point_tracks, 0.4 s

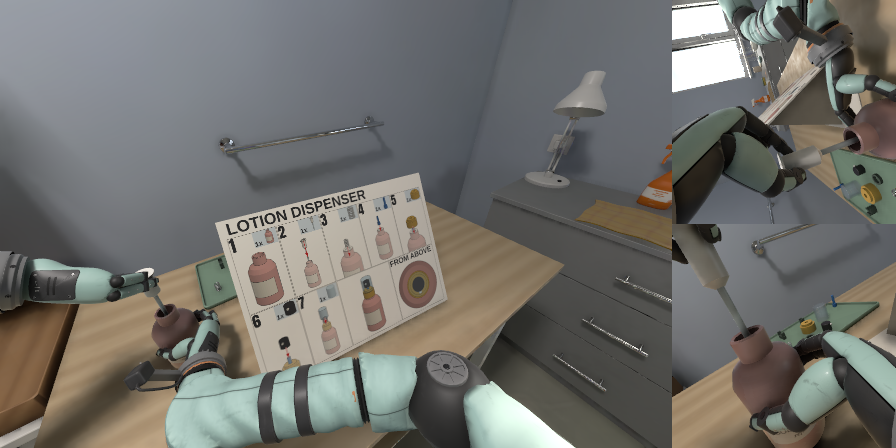R -287 202 446, -87 17 46, 32 -53 79, 60, tips 13 4 104, 18 76 105, 3 76 105. L -294 87 370, 13 9 99, -99 -1 13, 8, tips 14 -25 104, 13 -52 105, 5 -38 53. Base. Camera 464, -3 -84 -54
0: (221.8, 335.7, 0.391)
1: (160.0, 353.2, 0.414)
2: (195.7, 314.8, 0.477)
3: (0.013, 0.004, 0.104)
4: (0.018, 0.076, 0.105)
5: (0.003, 0.076, 0.105)
10: (37.8, 296.0, 0.252)
11: (134.8, 279.5, 0.372)
12: (150.9, 280.2, 0.369)
13: (0.014, -0.025, 0.104)
14: (0.013, -0.052, 0.105)
15: (0.005, -0.038, 0.053)
base: (0.000, 0.000, 0.000)

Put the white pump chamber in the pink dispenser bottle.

0: (221.9, 335.7, 0.391)
1: (163.8, 349.2, 0.420)
2: (192.8, 318.0, 0.472)
3: (0.017, 0.051, 0.091)
4: (0.017, 0.043, 0.099)
5: (0.004, 0.059, 0.103)
10: (63.1, 322.0, 0.274)
11: (149.0, 298.7, 0.394)
12: (160.1, 299.3, 0.391)
13: (0.014, -0.035, 0.101)
14: (0.015, -0.042, 0.101)
15: (0.005, -0.037, 0.053)
